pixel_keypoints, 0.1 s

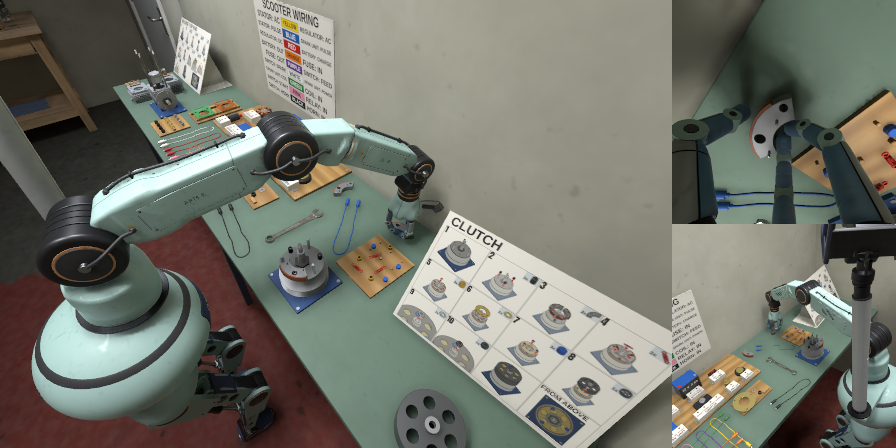R 198 23 956, 1 68 73, -64 56 -52, 30, tips 0 -50 146, 8 5 146, -8 5 146. Base. Camera 736, -2 -68 -73

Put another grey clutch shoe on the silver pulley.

R569468503566505500559517505t500500500i500500500m500500500 B500500500
